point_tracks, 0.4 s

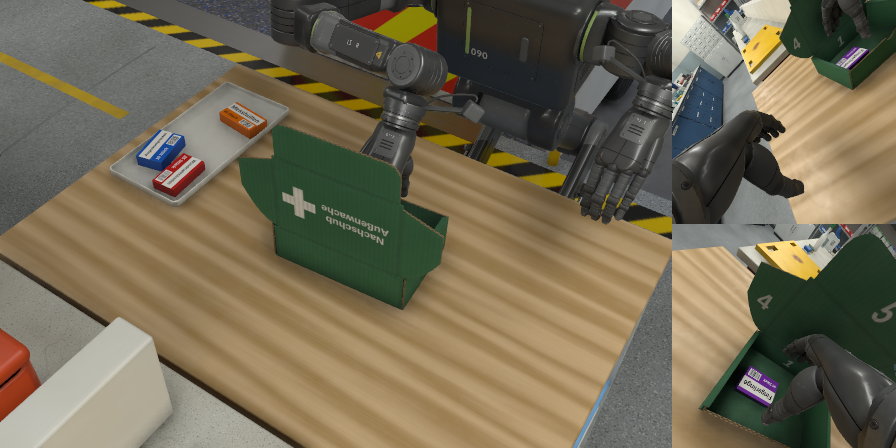R 80 -20 1208, 0 71 70, -50 61 -61, 93, tips 15 -9 124, 21 99 126, 4 100 126, -13 100 122, -27 97 106. L 410 -48 1180, 1 71 70, 64 -55 54, 81, tips 14 1 124, 21 -95 125, 4 -95 125, -12 -95 122, -28 -95 107. Base. Camera 953, 0 -71 -71
0: (390.2, 150.6, 1.124)
1: (402.5, 189.1, 1.243)
2: (369.2, 232.5, 1.173)
3: (0.015, -0.009, 0.124)
4: (0.021, 0.099, 0.126)
5: (0.004, 0.100, 0.126)
6: (-0.013, 0.100, 0.122)
7: (-0.027, 0.097, 0.106)
10: (623.0, 129.1, 1.095)
11: (617.9, 174.8, 1.207)
12: (588.1, 209.4, 1.152)
13: (0.014, 0.001, 0.124)
14: (0.021, -0.095, 0.125)
15: (0.004, -0.095, 0.125)
16: (-0.012, -0.095, 0.122)
17: (-0.028, -0.095, 0.107)
base: (0.000, 0.000, 0.000)

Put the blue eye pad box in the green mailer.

0: (342.6, 99.8, 1.138)
1: (359.1, 142.2, 1.258)
2: (324.0, 183.7, 1.186)
3: (0.015, -0.012, 0.123)
4: (0.021, 0.105, 0.124)
5: (0.004, 0.106, 0.125)
6: (-0.013, 0.106, 0.122)
7: (-0.028, 0.104, 0.102)
10: (622.1, 128.9, 1.095)
11: (617.3, 174.6, 1.207)
12: (587.5, 209.2, 1.152)
13: (0.015, 0.001, 0.124)
14: (0.021, -0.094, 0.125)
17: (-0.027, -0.096, 0.107)
